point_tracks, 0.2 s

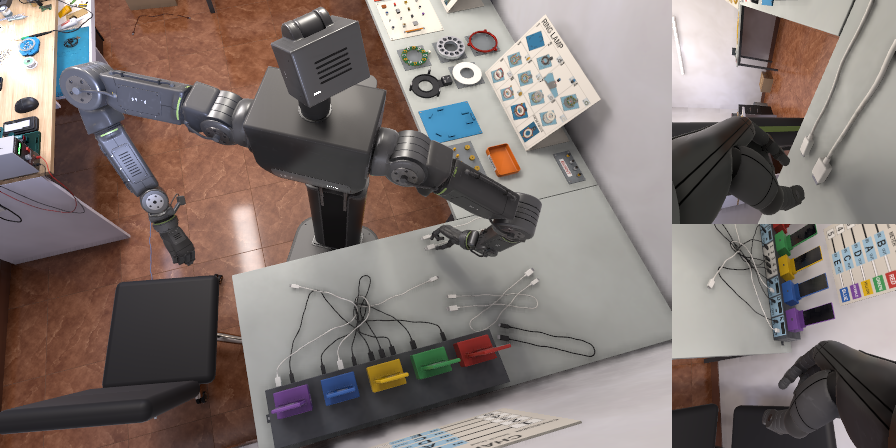R -441 100 1112, -27 65 71, 77 59 -25, 15, tips 13 20 105, 13 59 105, 6 37 62, -8 34 55, -18 33 50. L 349 65 1344, -55 51 66, 37 86 -35, 15, tips 12 -20 104, 13 -59 106, 5 -37 62, -8 -34 55, -18 -33 50. Base. Camera 2103, -1 -38 -93
0: (182.2, 231.4, 1.027)
1: (178.9, 253.9, 1.117)
2: (187.0, 261.3, 1.108)
3: (0.013, 0.020, 0.105)
4: (0.013, 0.059, 0.105)
5: (0.006, 0.037, 0.062)
6: (-0.008, 0.034, 0.055)
7: (-0.018, 0.033, 0.050)
10: (460.9, 224.1, 1.265)
11: (436.9, 245.9, 1.338)
12: (432.3, 237.2, 1.350)
13: (0.012, -0.020, 0.104)
14: (0.013, -0.059, 0.106)
15: (0.005, -0.037, 0.062)
16: (-0.008, -0.034, 0.055)
17: (-0.018, -0.033, 0.050)
base: (0.000, 0.000, 0.000)

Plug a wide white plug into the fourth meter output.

0: (182.1, 231.4, 1.027)
1: (178.9, 253.8, 1.117)
2: (187.0, 261.3, 1.108)
5: (0.006, 0.036, 0.061)
7: (-0.018, 0.033, 0.049)
10: (460.4, 226.1, 1.273)
11: (436.3, 247.0, 1.348)
12: (432.1, 238.3, 1.361)
14: (0.013, -0.058, 0.106)
15: (0.005, -0.037, 0.063)
16: (-0.008, -0.033, 0.055)
